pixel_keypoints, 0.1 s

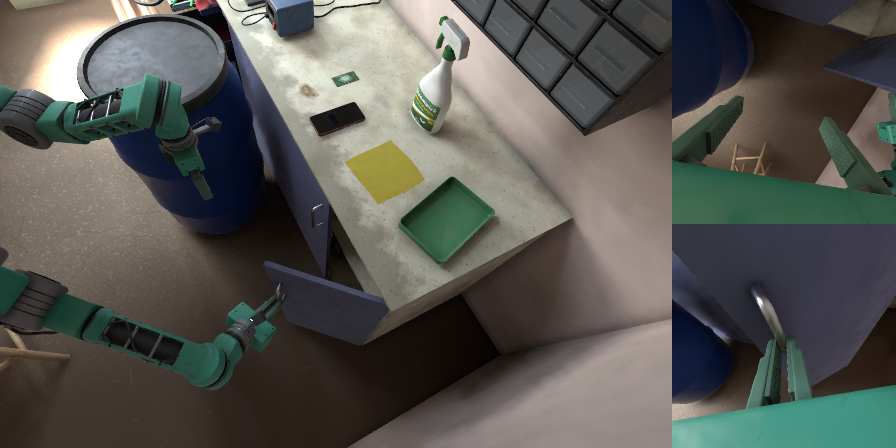R -147 197 924, 50 -43 75, 81 55 -22, 10. L -331 -116 852, -5 43 90, 45 81 -37, 104. Base. Camera 1106, 4 -43 -90

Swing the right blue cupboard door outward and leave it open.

R412690470439637473445643475 L347381499372458500356400500 B500500500
